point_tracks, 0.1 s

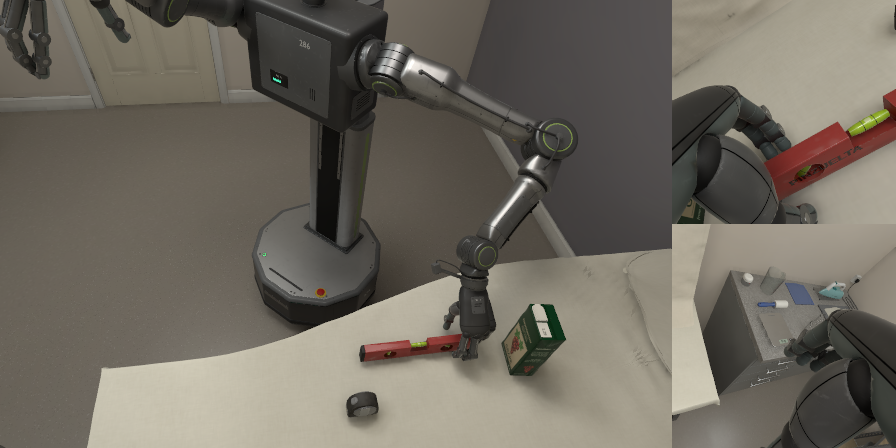R -377 -260 651, -5 66 75, -60 58 -55, 114, tips 18 -13 147, 25 124 148, 5 125 149, -15 125 145, -33 123 122. L 305 299 1137, -15 67 73, -14 -75 65, 61, tips 23 -16 148, 25 -95 149, 5 -95 149, -10 -36 92, -24 -43 107. Camera 1831, 5 -66 -75
0: (45.1, -41.7, 0.560)
1: (120.4, 32.6, 0.688)
2: (37.4, 65.6, 0.614)
3: (0.018, -0.013, 0.147)
4: (0.025, 0.124, 0.148)
5: (0.005, 0.125, 0.149)
6: (-0.015, 0.125, 0.145)
7: (-0.033, 0.123, 0.122)
10: (470.1, 314.3, 1.049)
11: (447.8, 324.1, 1.163)
12: (457.7, 352.7, 1.110)
13: (0.023, -0.016, 0.148)
14: (0.025, -0.095, 0.149)
15: (0.005, -0.095, 0.149)
16: (-0.010, -0.036, 0.092)
17: (-0.024, -0.043, 0.107)

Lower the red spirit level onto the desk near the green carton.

0: (45.0, -41.7, 0.561)
1: (120.3, 32.7, 0.688)
2: (37.3, 65.6, 0.614)
10: (470.1, 314.4, 1.049)
11: (448.4, 325.9, 1.160)
12: (457.0, 350.9, 1.114)
13: (0.024, -0.025, 0.148)
14: (0.025, -0.087, 0.149)
15: (0.005, -0.087, 0.149)
17: (-0.022, -0.044, 0.106)
